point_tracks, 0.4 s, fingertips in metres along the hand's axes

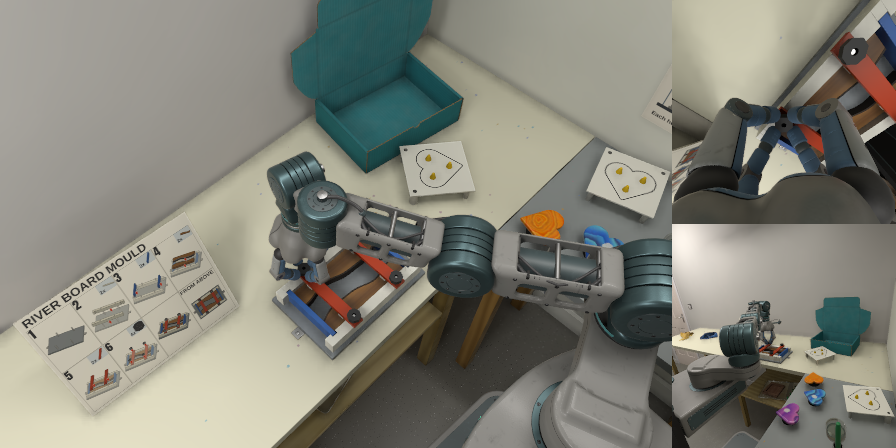R -60 81 1127, 0 56 83, 62 65 -44, 20, tips 0 -20 156, 20 0 156, 0 19 156, -20 0 156. Base. Camera 1049, -1 -56 -83
0: (300.0, 230.8, 1.028)
1: (296.5, 259.0, 1.136)
2: (309.4, 273.7, 1.118)
3 thumb: (0.000, -0.020, 0.156)
4 index: (0.020, 0.000, 0.156)
5 middle: (0.000, 0.019, 0.156)
6 ring: (-0.020, 0.000, 0.156)
base: (0.000, 0.000, 0.000)

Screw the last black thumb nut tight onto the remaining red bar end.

0: (299.3, 231.1, 1.029)
1: (294.5, 254.6, 1.143)
2: (311.8, 278.1, 1.114)
3 thumb: (0.000, -0.030, 0.156)
4 index: (0.030, 0.000, 0.156)
5 middle: (0.000, 0.030, 0.157)
6 ring: (-0.031, 0.000, 0.157)
